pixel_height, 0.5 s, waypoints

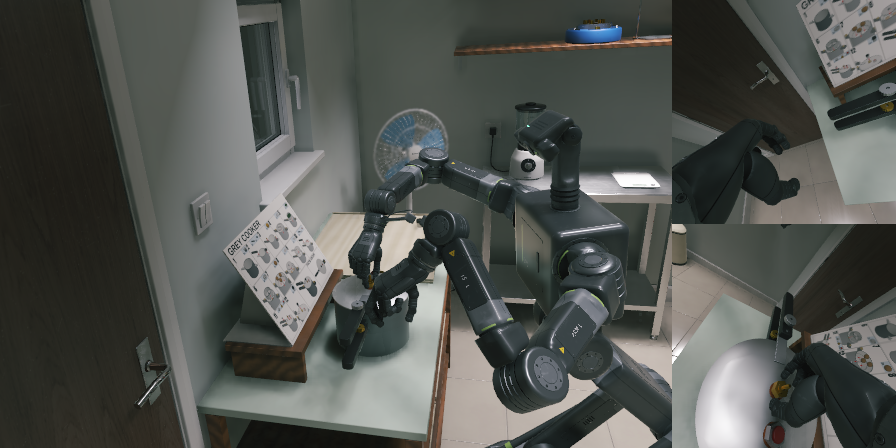R 45 725 1336, 0 100 1, -53 1 -85, 20, tips 15 22 124, 15 71 125, 6 44 74, -10 40 66, -22 39 60. L 76 607 957, 0 100 0, 100 0 4, 44, tips 15 -17 124, 24 -76 125, 6 -77 126, -10 -41 66, -21 -39 60. Base. Camera 911, -3 38 92, 100 7 0

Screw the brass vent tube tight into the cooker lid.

R370280185499437500501t501500500i500500500m500500500r500500500l500500500 L393317304500500500499t500500500i500500500m500501500r500500500l500500500 B500500500
